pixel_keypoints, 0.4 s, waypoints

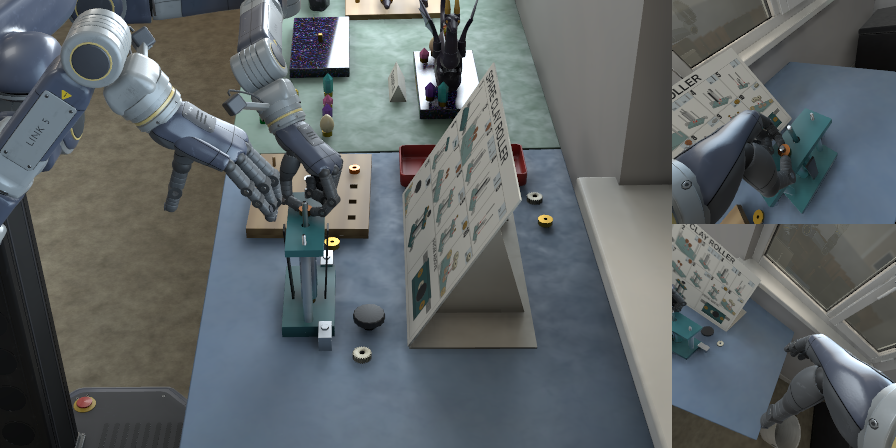R -135 -26 1313, 3 83 56, 100 -1 -3, 96, tips 15 -12 123, 21 106 124, 4 106 125, -13 107 122, -28 104 102. L -44 -13 1690, -9 94 33, -86 -24 45, 7, tips 17 -30 106, 18 -61 108, 6 -44 66, -10 -42 59, -21 -41 53. Base. Camera 1100, -3 -83 -56

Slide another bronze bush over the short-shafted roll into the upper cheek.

R376331500 L477375501462485502479492500t500502500i500498500m500500499r500500499l500500500 B500500500
